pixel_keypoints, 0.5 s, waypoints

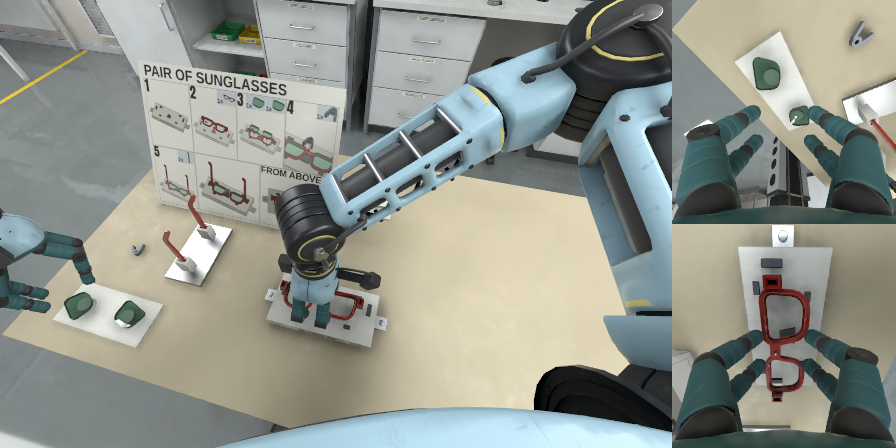R -28 128 496, 1 58 81, -24 79 -56, 41, tips 19 -29 131, 19 29 131, -19 29 131, -19 -29 131. L -439 98 460, 18 71 68, 71 -57 42, 48, tips 19 32 131, 19 -32 131, -19 -32 131, -19 32 131. Base. Camera 534, 0 -58 -81

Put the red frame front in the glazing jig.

R481562512488592501481629518t500502499i500497499m500497499r500504499 L154512500248571498206609502t500500500i500500500m500500500r500500499 B500500500
